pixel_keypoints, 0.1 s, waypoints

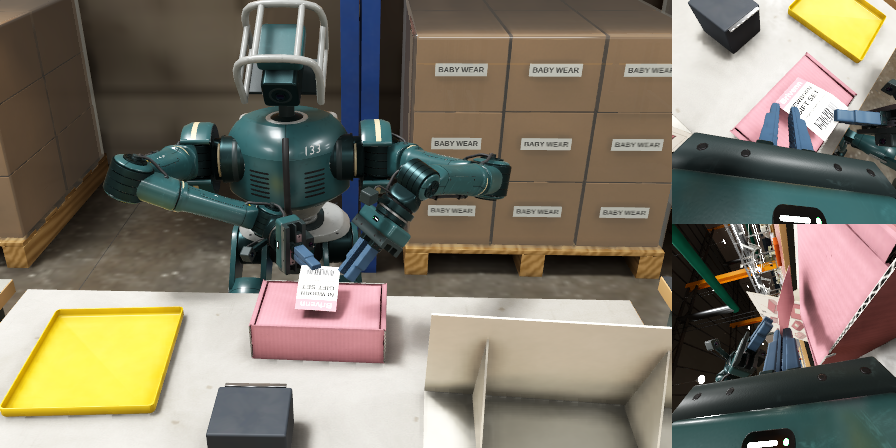R -44 83 1387, 51 43 -74, -2 87 49, 0. L 24 86 1297, -60 80 8, -43 -41 80, 14. Base. Camera 827, -1 -89 -45

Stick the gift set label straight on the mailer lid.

R449526503477564504477573502 L541504500497575499504588500 B500500500
